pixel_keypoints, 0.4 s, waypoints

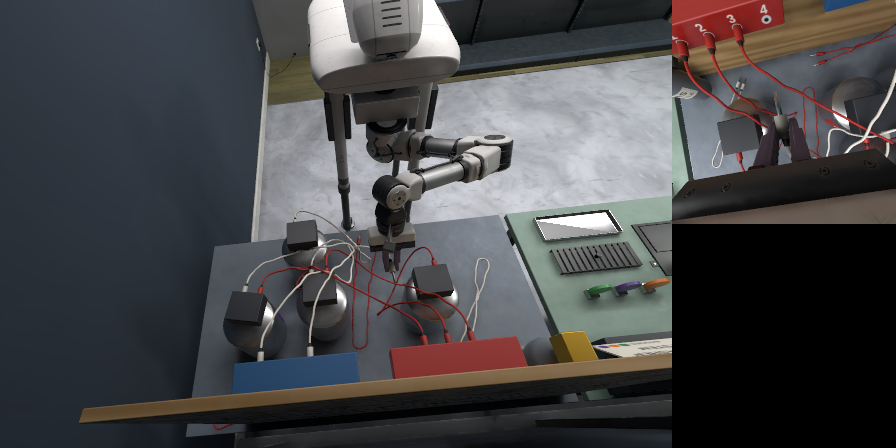R 148 112 838, 11 82 56, -99 12 2, 15. Base. Camera 1910, -9 -53 -84

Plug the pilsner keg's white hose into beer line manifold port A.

R504565465513615469506616468 B500500500
